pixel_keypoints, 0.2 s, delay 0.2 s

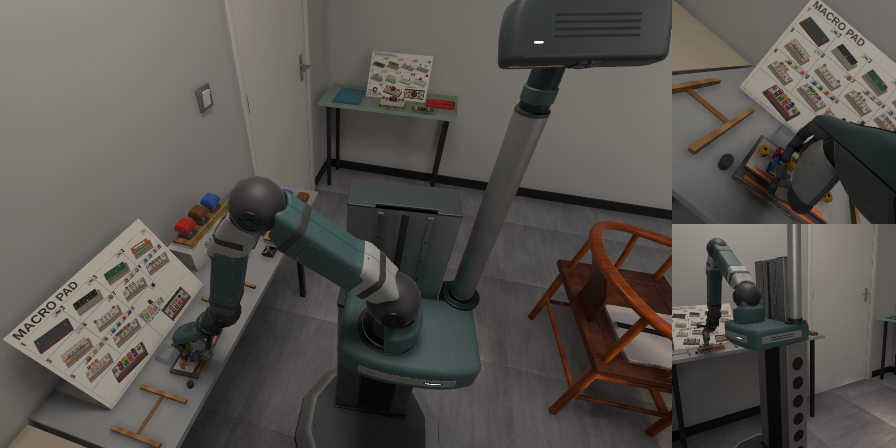R -396 360 956, -8 81 58, -97 -20 15, 4, tips 18 33 106, 18 60 108, 6 45 63. Base. Camera 1691, 1 -76 -65

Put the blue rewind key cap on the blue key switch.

R349654503360697503355694502t500507497i501493496m500500500 B500500500
